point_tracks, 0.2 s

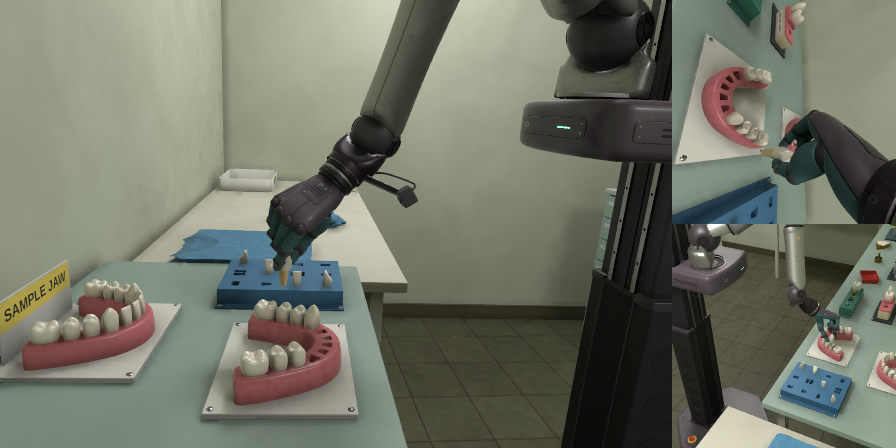R -77 56 712, -44 77 45, -51 20 -83, 9, tips 15 29 124, 16 62 126, 6 45 63, -10 43 56, -22 41 51. Base. Camera 352, 4 -97 -24
0: (317.8, 196.7, 0.658)
1: (290.1, 256.9, 0.724)
2: (278.7, 261.8, 0.700)
3: (0.015, 0.029, 0.124)
4: (0.016, 0.062, 0.126)
5: (0.006, 0.045, 0.063)
6: (-0.010, 0.043, 0.056)
7: (-0.022, 0.041, 0.051)
base: (0.000, 0.000, 0.000)

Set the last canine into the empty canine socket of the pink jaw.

0: (328.6, 199.6, 0.643)
1: (292.5, 264.1, 0.695)
2: (287.0, 268.3, 0.676)
3: (0.016, 0.038, 0.122)
4: (0.017, 0.053, 0.123)
6: (-0.010, 0.042, 0.057)
7: (-0.021, 0.041, 0.052)
